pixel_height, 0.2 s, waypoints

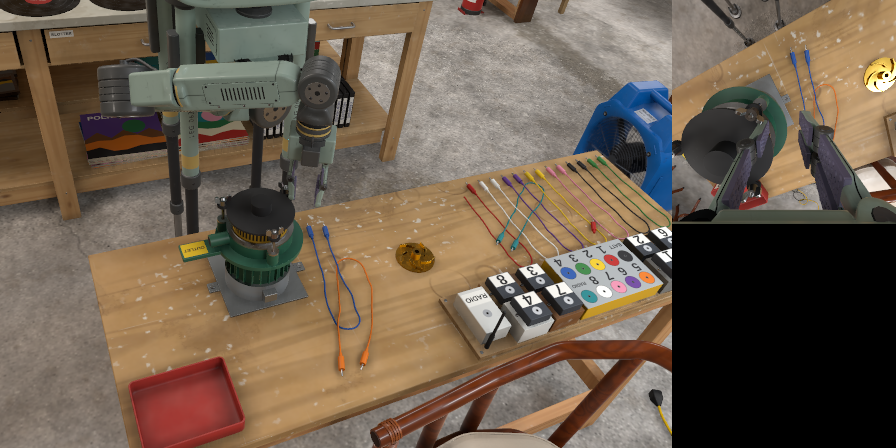R 40 777 904, 0 100 1, 100 0 -3, 38. Base. Camera 998, 9 69 72, 99 -13 0

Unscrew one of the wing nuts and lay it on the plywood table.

R308182221499496499499 B500500500
